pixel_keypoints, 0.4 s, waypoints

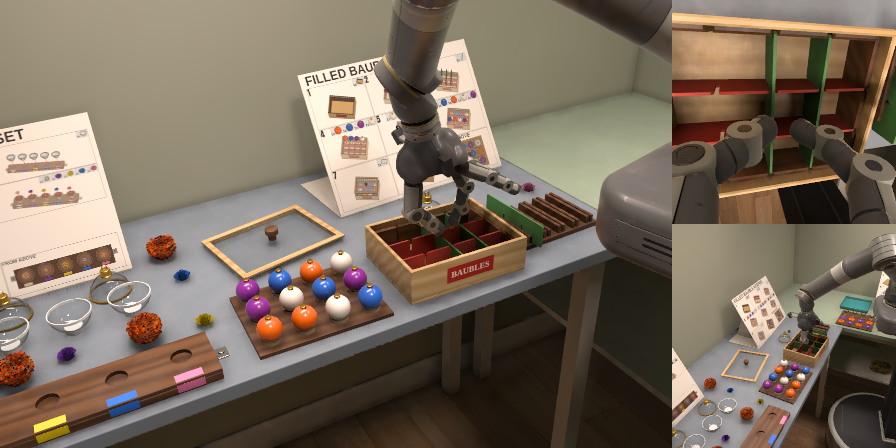R 188 -8 1137, 29 78 56, 87 -46 19, 10, tips 0 -18 176, 30 124 157, 0 15 178, -30 124 157. Base. Camera 1455, -7 -87 -49

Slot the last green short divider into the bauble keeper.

R670357557663452548678442552t500500500i500500500m500500501r500500500 B500500500
